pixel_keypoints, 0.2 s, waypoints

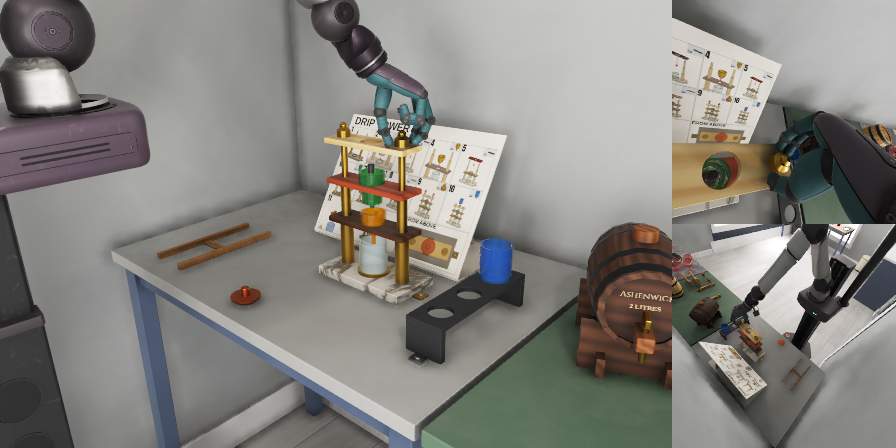R 115 -150 1026, 4 94 35, 97 -11 19, 30, tips 16 25 124, 24 70 125, 7 70 125, -10 40 66, -22 40 59. Base. Camera 526, -4 -93 -36

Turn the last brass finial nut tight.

R565266498551374493577367506t498498500i500501500m500500500r500500500l500500499 B500500500
